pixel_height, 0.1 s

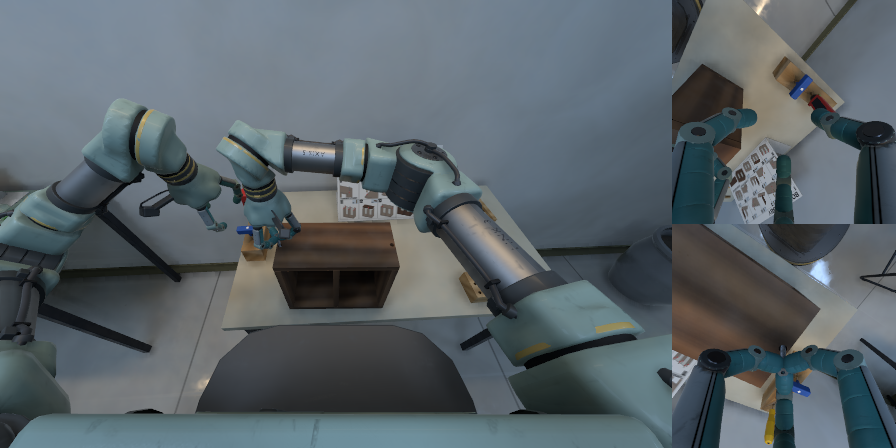R -141 436 328, 0 100 0, -100 0 -5, 2, tips 0 -9 131, 7 4 131, -8 5 131. L -275 384 379, -1 95 32, -96 -10 28, 64, tips 0 40 146, 34 -20 146, -35 -20 147. Base. Head 0 49. Camera 727, 0 76 66, 100 0 0

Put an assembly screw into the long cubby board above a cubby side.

R278241279500500500514t500519484i477486474m524484471 L220208343500500500501t500500501i500501500m500500500 B500500500
